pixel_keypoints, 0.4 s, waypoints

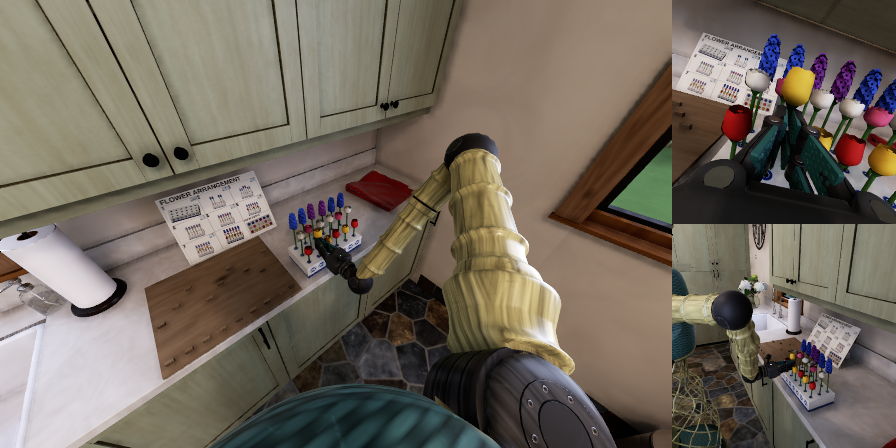R -65 80 893, -64 -49 59, 77 -41 49, 5. Base. Camera 770, 0 -77 -64

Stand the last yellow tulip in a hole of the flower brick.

R501555500481529503483527497 B500500500
